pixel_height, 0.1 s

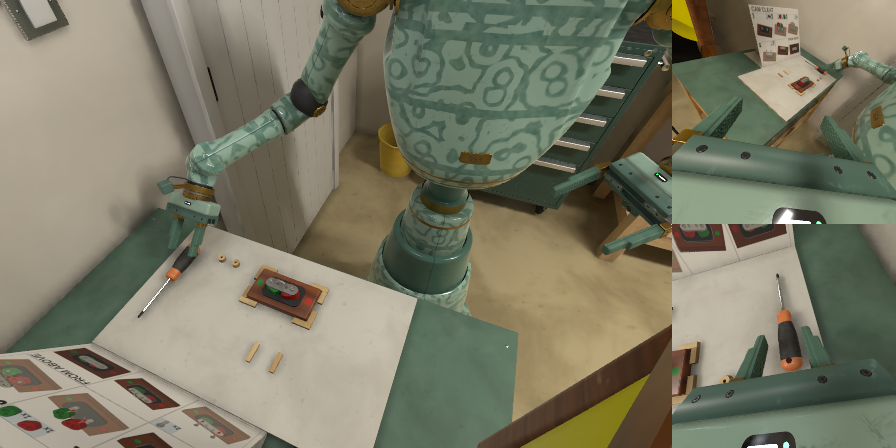R -365 643 496, -29 67 -68, -92 0 39, 48. L 388 403 368, -90 39 -20, -24 -5 97, 110. Base. Camera 709, -1 75 66, 100 1 0

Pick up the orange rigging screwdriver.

R184251047 L584216306
